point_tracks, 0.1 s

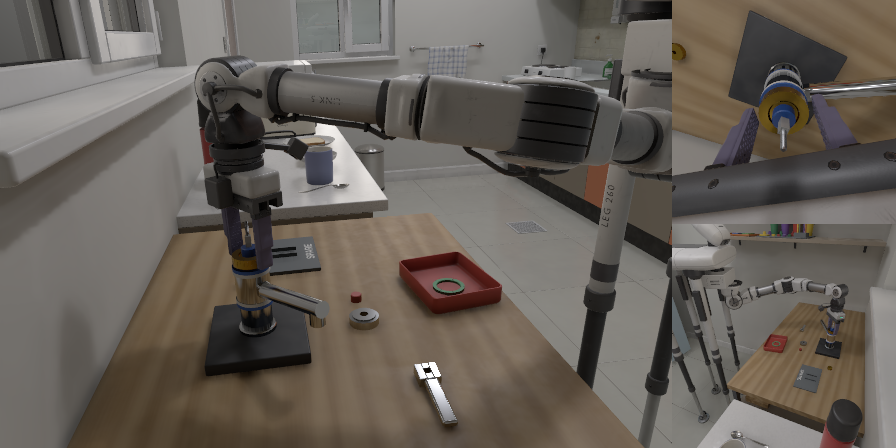R -119 39 695, 5 93 35, 69 22 -69, 58. Base. Camera 413, -5 -93 -35
0: (238.6, 166.4, 0.653)
1: (233.0, 244.1, 0.722)
2: (265.6, 259.1, 0.668)
base: (0.000, 0.000, 0.000)

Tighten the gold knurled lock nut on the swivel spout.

0: (238.8, 166.2, 0.653)
1: (223.5, 249.1, 0.706)
2: (274.9, 253.4, 0.684)
